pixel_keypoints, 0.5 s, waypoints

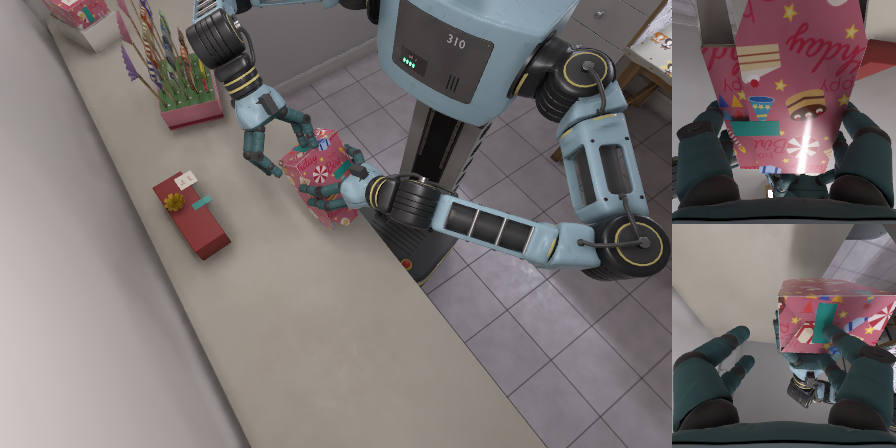R -86 -124 682, 44 73 53, 67 -66 34, 74, tips 19 -42 128, 19 47 130, -19 47 130, -19 -42 127. L -13 -98 744, -63 -30 71, -67 68 -31, 111, tips 19 61 130, 19 -66 130, -19 -66 131, -19 61 131. Base. Camera 1680, -2 -43 -90

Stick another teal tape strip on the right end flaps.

R417313502438419504467382496t500500501i500494500m500496499r500500502 L534446498472454501511399495t499478503i499537506m499539506r499468503 B500500500
